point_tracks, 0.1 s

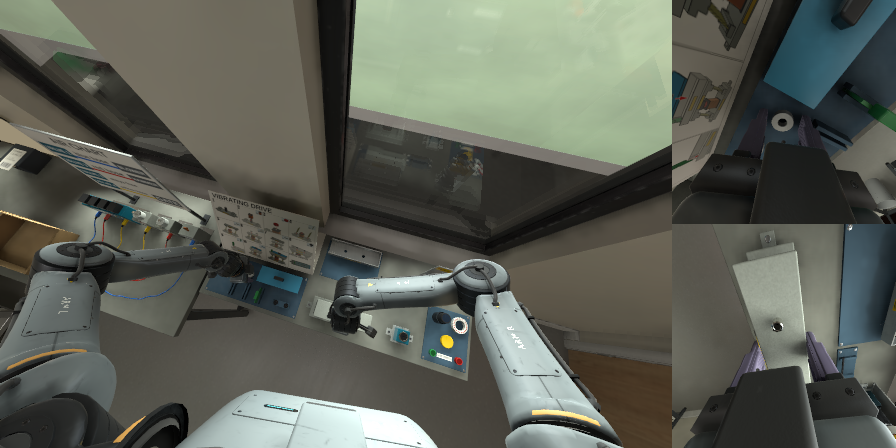R 25 322 785, 0 36 93, 29 -89 34, 58. L -363 208 939, 0 36 93, 5 93 -36, 46. Base. Head 8 69. Camera 966, 0 -36 -93
0: (343.3, 316.0, 0.673)
1: (339.0, 326.6, 0.772)
2: (345.1, 303.6, 0.798)
10: (236.5, 267.8, 0.827)
11: (247.7, 280.7, 0.928)
12: (249.0, 264.9, 0.951)
base: (0.000, 0.000, 0.000)
head: (0.141, 1.201)

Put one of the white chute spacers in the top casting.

0: (343.0, 316.0, 0.673)
1: (339.1, 325.1, 0.773)
2: (344.4, 305.1, 0.797)
10: (236.6, 267.7, 0.827)
11: (248.2, 275.8, 0.935)
12: (248.7, 269.6, 0.944)
